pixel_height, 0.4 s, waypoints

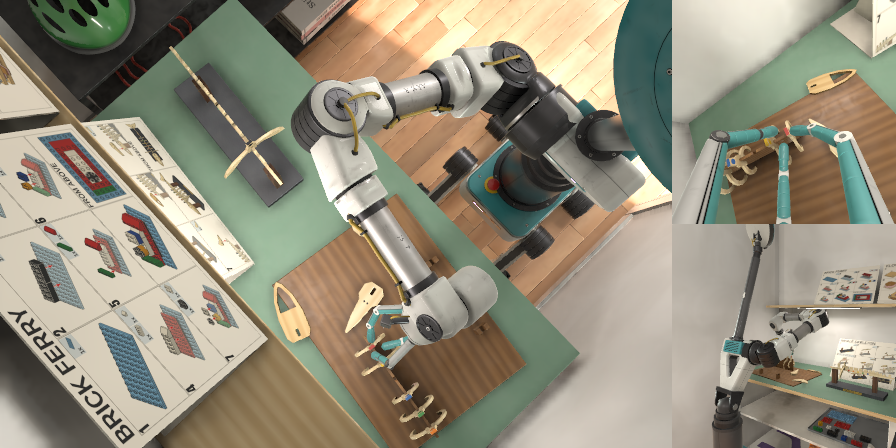R 77 1321 -82, -44 84 -33, 28 47 83, 21, tips 0 -17 200, 15 8 200, -15 8 199. Base. Camera 1468, 0 99 12, 100 0 0

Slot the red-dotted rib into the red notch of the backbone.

R373347123500500500499t500501500i499499500m501500501 B500500500
